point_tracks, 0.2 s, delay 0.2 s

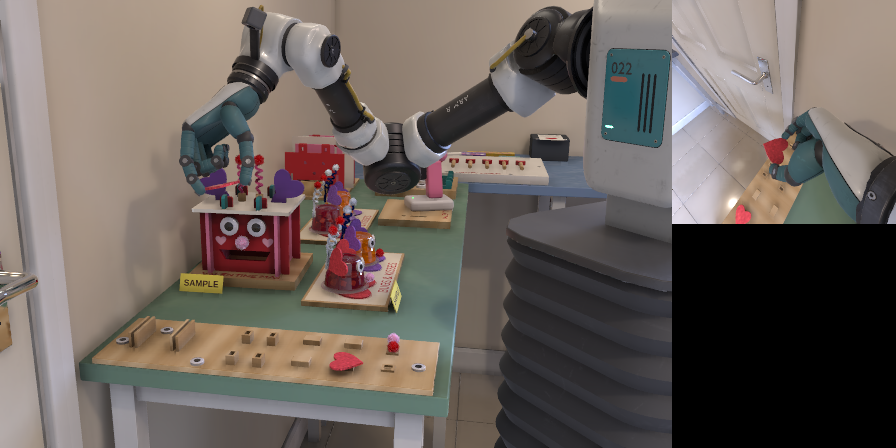R -147 -56 928, 22 93 -30, -98 21 -5, 28, tips 15 17 125, 15 76 126, 6 44 72, -10 40 65, -21 40 58. Base. Camera 434, 0 -96 -27
0: (205.2, 97.6, 0.965)
1: (238.7, 175.2, 0.929)
2: (202.4, 183.0, 0.927)
3: (0.015, 0.017, 0.125)
4: (0.015, 0.076, 0.126)
5: (0.006, 0.044, 0.072)
6: (-0.010, 0.040, 0.065)
7: (-0.021, 0.040, 0.058)
base: (0.000, 0.000, 0.000)

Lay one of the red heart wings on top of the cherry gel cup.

0: (204.4, 98.2, 0.964)
1: (237.0, 176.2, 0.929)
2: (202.4, 183.7, 0.926)
3: (0.014, 0.019, 0.125)
4: (0.015, 0.075, 0.126)
6: (-0.010, 0.040, 0.064)
base: (-0.002, 0.000, -0.011)
